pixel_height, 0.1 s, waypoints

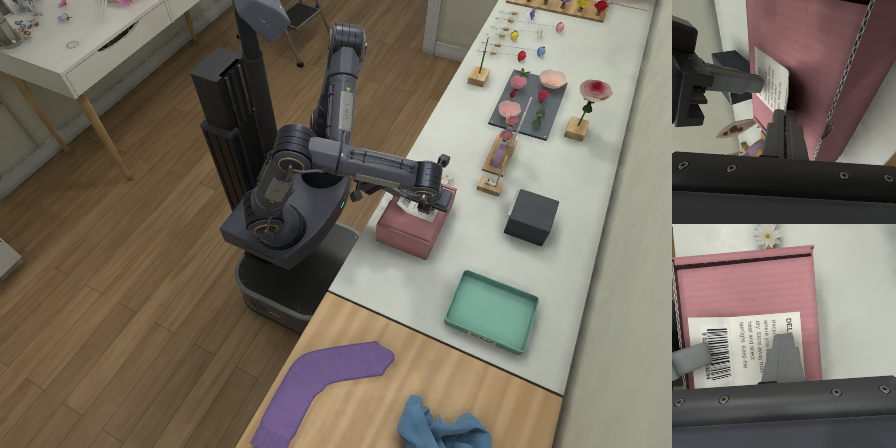R 222 1021 796, 21 91 35, 88 -2 -47, 0. L 146 1013 835, 81 58 -13, -53 80 28, 0. Base. Camera 1117, -3 81 59, 100 4 0

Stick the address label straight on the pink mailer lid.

R430206092500500501501 L402193105500500500514 B500501500
